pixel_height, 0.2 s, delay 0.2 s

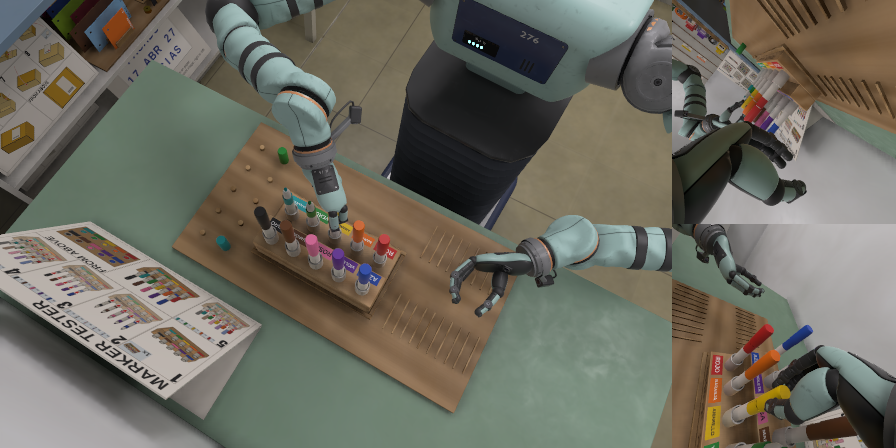R -14 752 291, 1 100 -4, 27 -4 -96, 13, tips 13 26 105, 18 51 106, 4 52 106. L 201 774 142, -54 -1 -84, 84 -7 -54, 26, tips 13 -20 105, 18 -59 105, 4 -59 106. Base. Camera 922, -2 94 34, 100 2 0

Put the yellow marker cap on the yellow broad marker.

R334212169500500500504t500497500i500501500m500502500 L468302148500500500501t500500500i500500500 B500500500
